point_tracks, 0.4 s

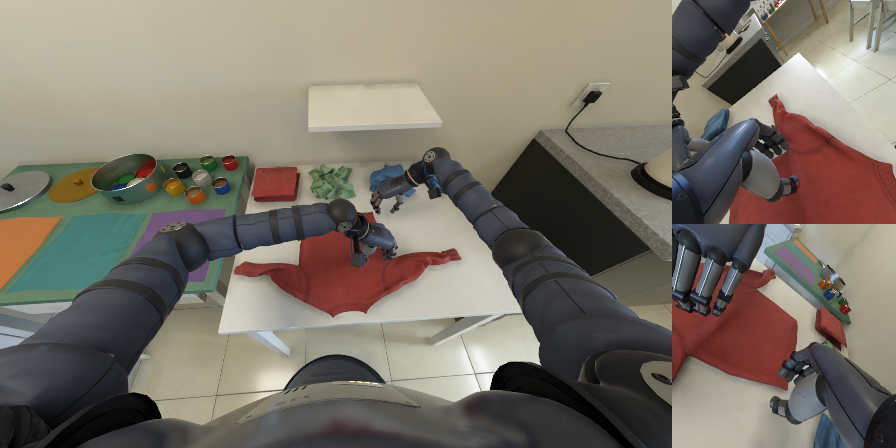R 171 -47 766, 0 60 80, -100 -2 1, 31, tips 15 24 124, 21 70 125, 4 70 125, -13 71 122, -28 73 110. L 116 97 645, 0 60 80, -99 13 -10, 41, tips 15 -19 125, 21 -75 125, 4 -75 126, -12 -75 122, -28 -78 109. Base. Camera 662, 0 -60 -80
0: (392.2, 183.1, 0.671)
1: (392.4, 209.4, 0.766)
2: (377.4, 209.1, 0.767)
3: (0.015, 0.024, 0.124)
4: (0.021, 0.070, 0.125)
5: (0.004, 0.070, 0.125)
6: (-0.013, 0.071, 0.122)
7: (-0.028, 0.073, 0.110)
10: (382.1, 232.9, 0.549)
11: (364.8, 258.2, 0.642)
12: (385.4, 255.0, 0.648)
13: (0.015, -0.019, 0.125)
14: (0.021, -0.075, 0.125)
15: (0.004, -0.075, 0.126)
16: (-0.012, -0.075, 0.122)
17: (-0.028, -0.078, 0.109)
base: (0.000, 0.000, 0.000)

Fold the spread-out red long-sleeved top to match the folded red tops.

0: (380.0, 183.0, 0.695)
1: (381.9, 208.3, 0.791)
2: (367.5, 208.2, 0.791)
6: (-0.013, 0.070, 0.122)
10: (400.4, 243.3, 0.555)
11: (380.4, 266.5, 0.648)
12: (401.0, 264.1, 0.653)
13: (0.015, -0.018, 0.125)
14: (0.021, -0.075, 0.126)
17: (-0.028, -0.077, 0.110)
base: (0.000, 0.000, 0.001)
